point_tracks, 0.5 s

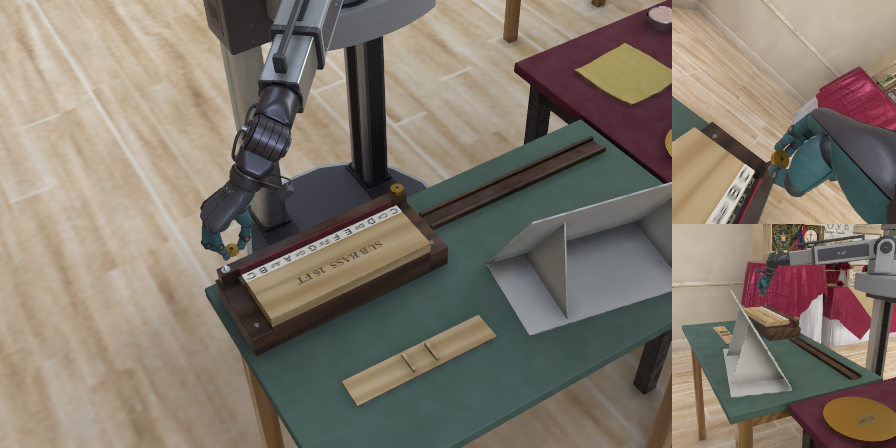R -195 45 1625, 7 70 71, -86 41 -32, 19, tips 15 30 122, 24 63 123, 6 64 122, -8 28 64, -17 31 57. Base. Camera 1334, -7 -70 -71
0: (220.0, 200.9, 1.539)
1: (239.8, 242.7, 1.631)
2: (221.1, 251.4, 1.618)
3: (0.015, 0.030, 0.122)
4: (0.024, 0.063, 0.123)
5: (0.006, 0.064, 0.122)
6: (-0.008, 0.028, 0.064)
7: (-0.017, 0.031, 0.057)
base: (0.000, 0.000, 0.000)

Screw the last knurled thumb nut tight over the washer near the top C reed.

0: (212.6, 207.5, 1.570)
1: (228.7, 249.8, 1.659)
2: (217.0, 255.0, 1.651)
3: (0.017, 0.042, 0.118)
4: (0.023, 0.057, 0.121)
5: (0.005, 0.059, 0.120)
6: (-0.008, 0.029, 0.063)
